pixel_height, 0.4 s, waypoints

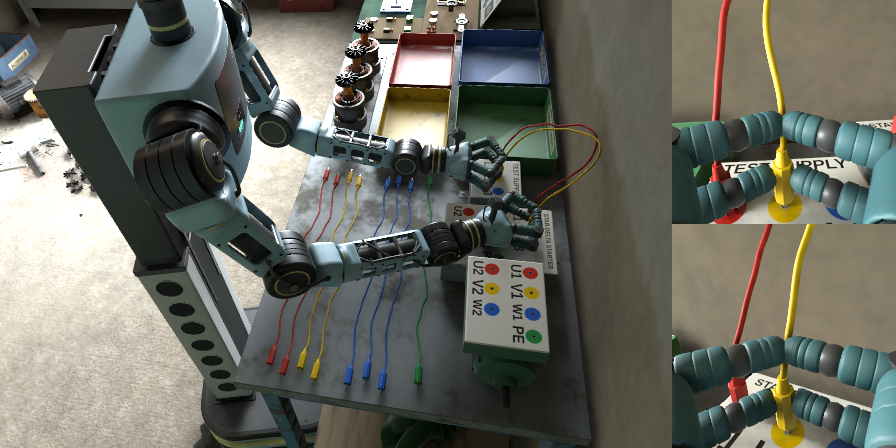R 338 783 687, 96 0 29, 29 6 -96, 0, tips 19 -5 108, 19 6 108, -19 11 108, -19 -11 108. L 306 785 838, 98 1 -19, -19 8 -98, 0, tips 19 5 110, 19 -7 110, -19 -12 108, -19 12 108. Base. Camera 894, -7 75 66, 100 9 0

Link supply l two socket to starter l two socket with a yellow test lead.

R539215100t500517482i500476471m500477474r500524473 L507166099500500500500t500494496i500508494m500505497r500495497 B500500500
